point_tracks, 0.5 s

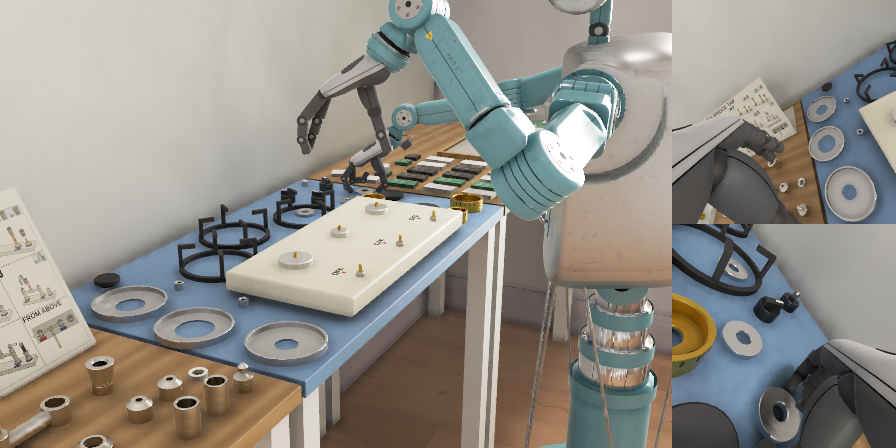R 75 -85 2148, 1 94 33, -100 0 4, 38, tips 15 10 114, 15 83 115, 6 44 74. L 16 -119 1219, 2 94 33, 99 3 -14, 96, tips 15 12 123, 21 -106 124, 4 -106 125. Base. Camera 628, -2 -95 -33
0: (363.6, 146.1, 2.109)
1: (374.8, 190.8, 2.147)
2: (352.6, 190.8, 2.149)
3: (0.015, 0.010, 0.114)
4: (0.015, 0.083, 0.115)
5: (0.006, 0.044, 0.074)
10: (344.9, 61.9, 1.179)
11: (384.8, 144.0, 1.211)
12: (307.4, 142.6, 1.226)
13: (0.015, 0.012, 0.123)
14: (0.021, -0.106, 0.124)
15: (0.004, -0.106, 0.125)
base: (0.000, 0.000, 0.000)

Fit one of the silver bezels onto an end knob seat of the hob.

0: (363.8, 148.1, 2.111)
1: (373.0, 192.6, 2.149)
2: (355.0, 192.7, 2.151)
3: (0.017, 0.018, 0.106)
4: (0.017, 0.075, 0.107)
5: (0.006, 0.043, 0.075)
10: (344.8, 61.7, 1.179)
11: (384.7, 143.8, 1.211)
12: (307.4, 142.5, 1.227)
